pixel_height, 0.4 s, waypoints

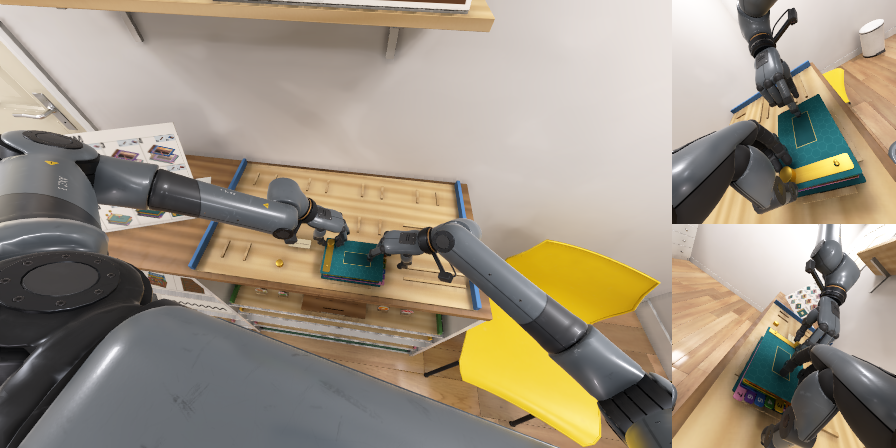R 140 647 311, -15 99 5, -94 -15 30, 47, tips 17 3 123, 27 89 125, 6 44 75, -13 40 67. L -14 635 365, -1 100 -2, -99 -1 -16, 24, tips 16 -27 123, 25 -67 125, 6 -66 125, -13 -40 67. Base. Head 19 56. Camera 705, 0 83 56, 100 0 0

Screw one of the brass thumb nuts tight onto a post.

R385260053500500498498t500500499i499495500m500500500r500500500 L330241069502429500499t500500500i500500500m500501500r500500499 B500500500 E501500
